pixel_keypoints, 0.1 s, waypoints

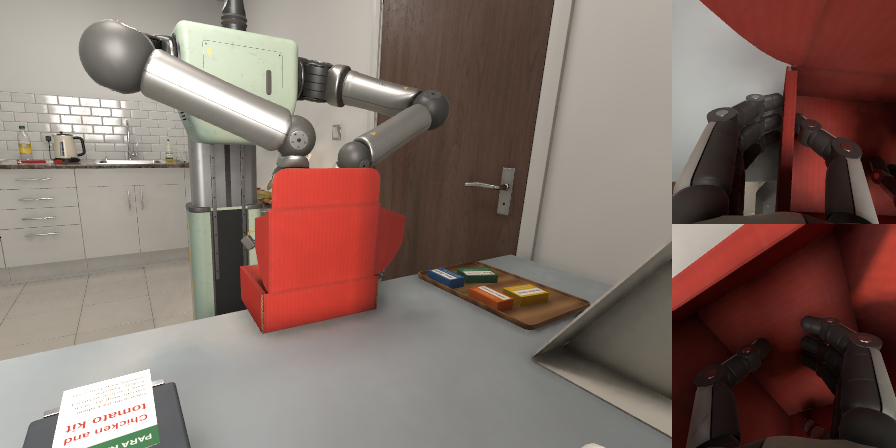R -86 149 706, -3 97 22, -8 -22 97, 32, tips 0 -24 143, 23 26 145, 0 25 145, -23 25 145. L 60 125 750, 26 90 -35, -89 8 -46, 6, tips 0 14 144, 23 -10 145, 0 -10 145, -23 -10 145. Base. Camera 1146, 3 -97 -22

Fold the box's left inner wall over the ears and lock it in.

R455533503454631499455611507t500496502i500501501m500501501r500503501 L507513524523582499532580495t500497499i500501500m500502499r500502499 B500500500
